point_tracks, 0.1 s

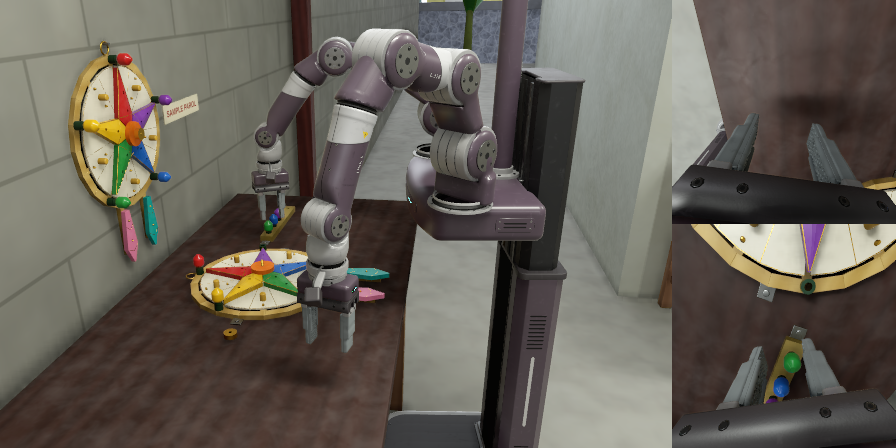R -180 -29 1552, 1 93 37, -95 13 -30, 42. L -12 201 967, 2 93 37, -91 -14 39, 58. Base. Camera 642, -2 -93 -37
0: (268.7, 171.5, 1.508)
1: (282.0, 211.2, 1.561)
2: (260.3, 214.0, 1.543)
10: (326.6, 276.5, 0.922)
11: (308.3, 332.7, 0.982)
12: (348.4, 342.4, 0.952)
base: (0.000, 0.000, 0.000)

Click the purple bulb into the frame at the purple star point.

0: (271.4, 166.1, 1.567)
1: (284.2, 204.5, 1.621)
2: (263.3, 207.1, 1.602)
10: (326.6, 276.4, 0.922)
11: (308.3, 332.6, 0.982)
12: (348.5, 342.3, 0.952)
